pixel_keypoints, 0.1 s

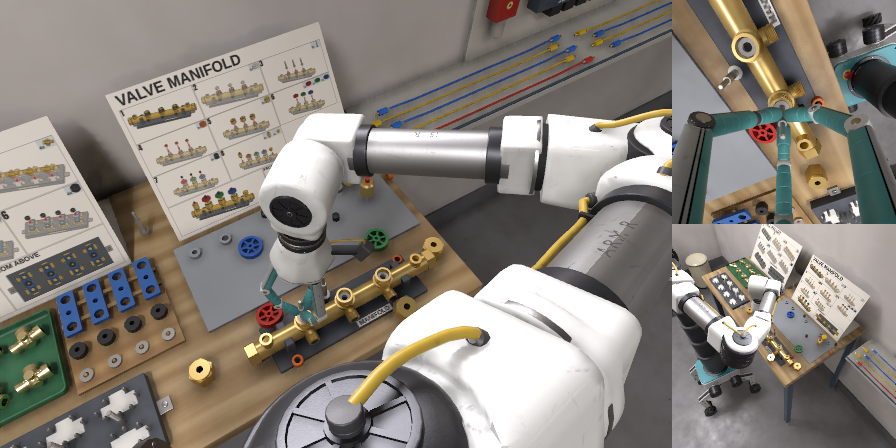R -53 137 738, -5 61 79, -46 69 -56, 4, tips 0 -9 199, 5 3 199, -10 5 199. Base. Camera 769, -3 -59 -81

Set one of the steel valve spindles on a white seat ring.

R466568501469620499463634503t499506498i493498498m512492495 B500500500
